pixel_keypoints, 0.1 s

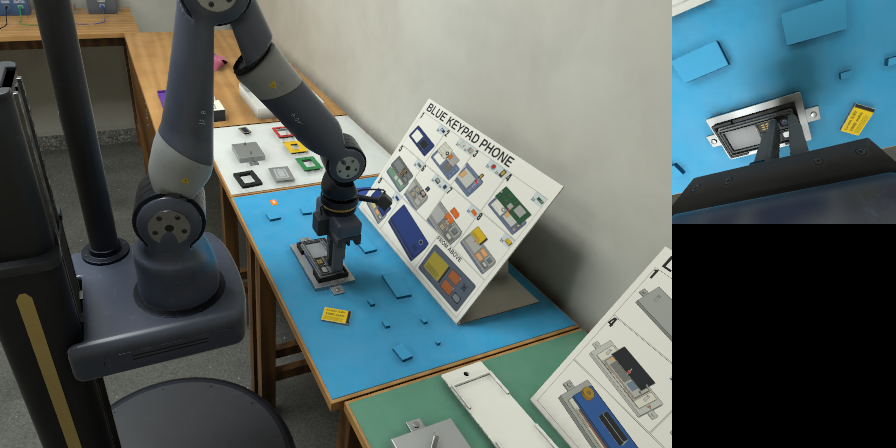R -3 73 1024, -6 83 55, 39 53 -76, 15. Base. Camera 1460, 7 -83 -55

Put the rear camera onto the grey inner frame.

R500462494493533496500549495 B500500500
